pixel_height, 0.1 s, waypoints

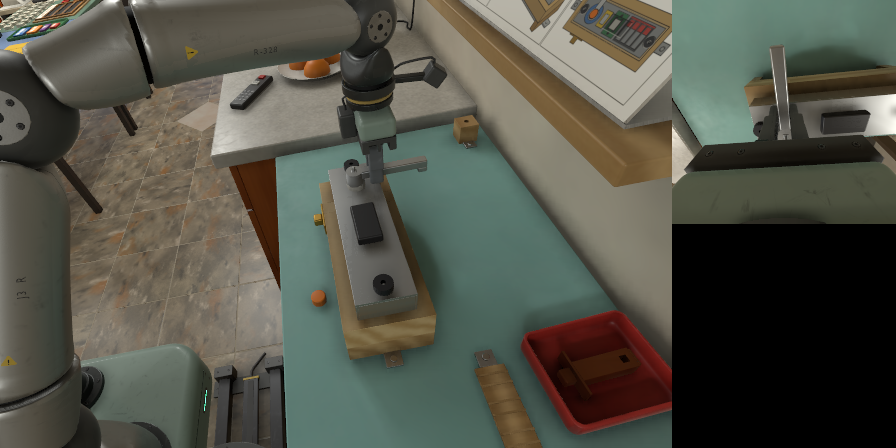R 10 385 484, 0 100 0, 13 0 -99, 15. Camera 524, -10 71 70, 99 13 0

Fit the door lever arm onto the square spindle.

R374169140500500500518
